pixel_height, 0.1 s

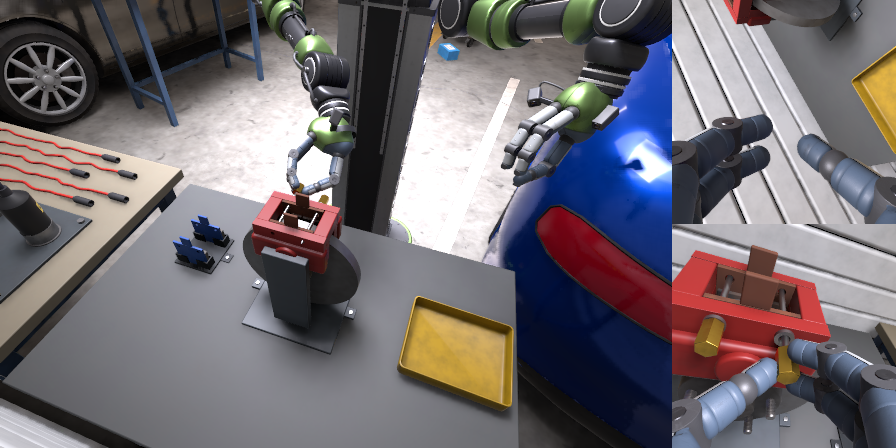R -47 416 465, -44 38 -81, -88 -38 29, 4, tips 0 -11 144, 12 11 147, -12 8 146. L 280 311 396, -68 56 -48, 59 80 10, 17, tips 0 18 145, 12 -16 146, -12 -16 146. Base. Camera 675, 3 74 67, 100 -3 0

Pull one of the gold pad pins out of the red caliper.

R310171258500500500496t500526485i500477488m500482490 L519168364500500500501t500500500i500499500m500499500 B500500500
